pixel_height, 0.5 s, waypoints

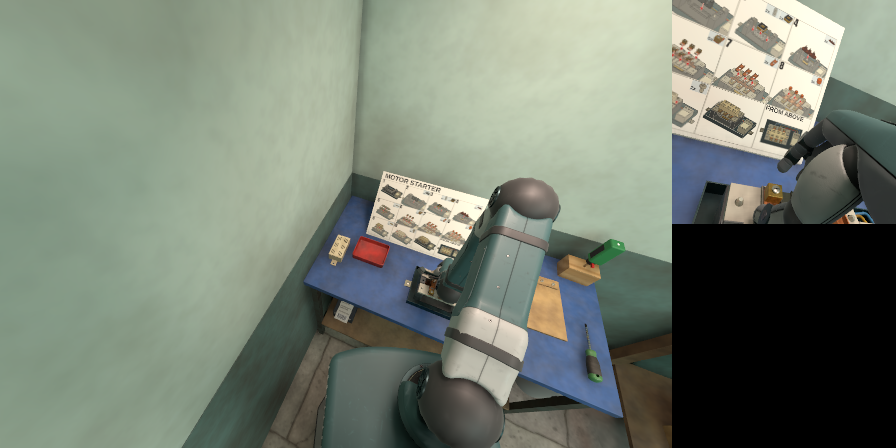R 380 856 457, -10 94 32, 72 -15 68, 25, tips 15 19 124, 15 74 126, 6 44 74. Base. Camera 956, 0 78 63, 100 0 0

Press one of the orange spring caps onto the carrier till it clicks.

R441265137500500500491t500506500i500494500m500500500 B500500500
